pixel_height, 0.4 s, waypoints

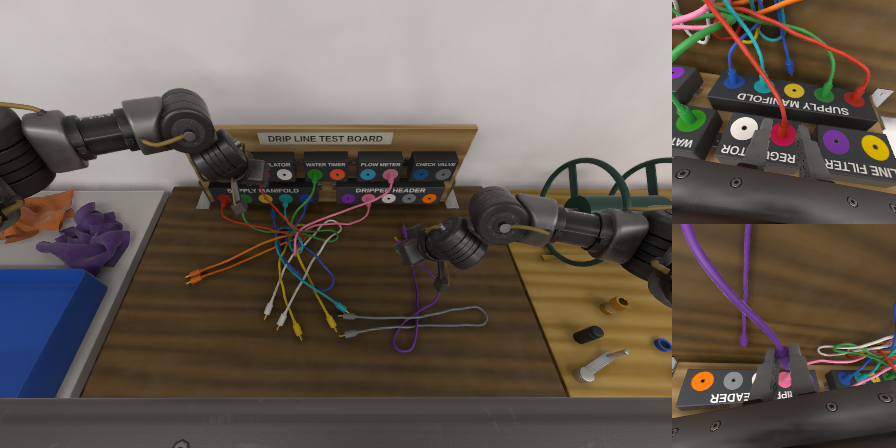R 165 614 371, -25 84 47, -88 0 -47, 14. L -201 528 510, 5 86 52, -99 0 11, 28. Base. Head 0 54. Camera 723, 0 81 58, 100 0 0

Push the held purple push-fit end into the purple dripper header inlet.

R357233094495529497486 L224205214499533500500 B500500500
